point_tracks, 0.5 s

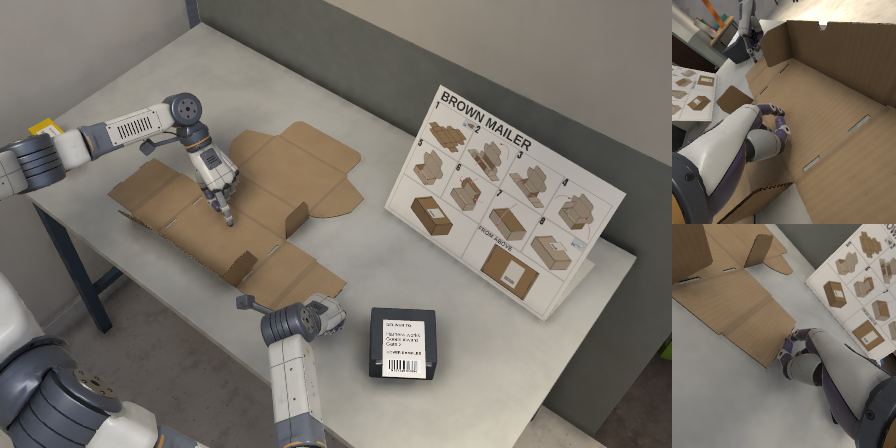R -39 209 1379, 1 60 80, 49 -70 52, 0, tips 32 78 94, 23 109 121, 6 40 64, -10 38 59, -22 38 54. L -263 -47 1576, 1 62 78, -66 -58 47, 0, tips 32 -79 95, 29 -112 120, 5 -40 64, -10 -38 59, -22 -37 55. Base. Camera 1219, 0 -62 -79
0: (312.8, 298.6, 1.283)
1: (312.3, 334.4, 1.374)
2: (317.5, 326.3, 1.384)
3: (0.032, 0.078, 0.094)
4: (0.023, 0.109, 0.121)
5: (0.006, 0.040, 0.064)
6: (-0.010, 0.038, 0.059)
7: (-0.022, 0.038, 0.054)
10: (208.5, 164.6, 1.483)
11: (214.0, 199.2, 1.581)
12: (219.3, 204.3, 1.572)
13: (0.032, -0.079, 0.095)
14: (0.029, -0.112, 0.120)
15: (0.005, -0.040, 0.064)
16: (-0.010, -0.038, 0.059)
17: (-0.022, -0.037, 0.055)
base: (0.000, 0.000, 0.000)

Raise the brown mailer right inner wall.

0: (318.8, 299.0, 1.279)
1: (310.5, 331.3, 1.373)
2: (315.5, 323.2, 1.383)
3: (0.033, 0.078, 0.094)
4: (0.032, 0.111, 0.121)
6: (-0.010, 0.038, 0.058)
7: (-0.022, 0.037, 0.055)
10: (210.5, 174.8, 1.502)
11: (212.3, 204.8, 1.605)
12: (217.6, 210.4, 1.597)
13: (0.032, -0.078, 0.095)
14: (0.026, -0.078, 0.126)
16: (-0.010, -0.037, 0.059)
